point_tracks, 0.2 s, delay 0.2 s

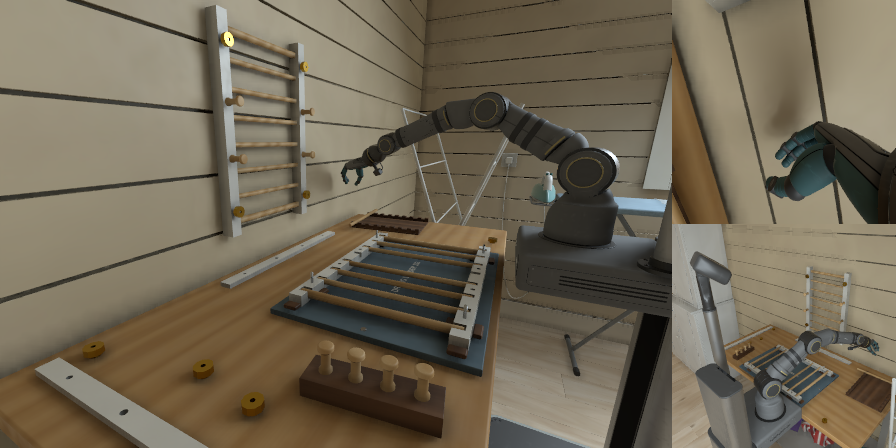R 57 -155 1212, -7 67 74, -94 -28 18, 22, tips 11 22 104, 18 57 105, 3 57 105. Base. Camera 309, 0 -97 -24
0: (354.1, 154.0, 1.123)
1: (356.1, 182.5, 1.208)
2: (345.1, 179.5, 1.216)
3: (0.011, 0.022, 0.104)
4: (0.018, 0.057, 0.105)
5: (0.003, 0.057, 0.105)
base: (0.000, 0.000, 0.000)

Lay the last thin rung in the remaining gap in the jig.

0: (367.7, 156.6, 1.201)
1: (366.9, 188.8, 1.247)
2: (356.7, 185.8, 1.260)
3: (0.011, 0.021, 0.104)
5: (0.003, 0.057, 0.106)
